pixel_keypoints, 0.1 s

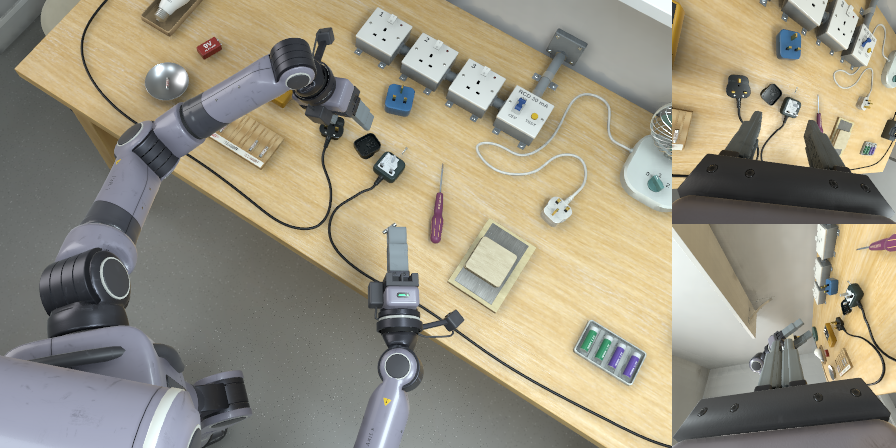R 96 19 1106, 0 -94 34, -5 34 94, 5. L 24 -188 1237, 42 26 87, 85 23 -48, 60. Camera 1248, 4 -34 -94

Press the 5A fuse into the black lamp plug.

R562628500560514502558519498 L486290505529333515489320506
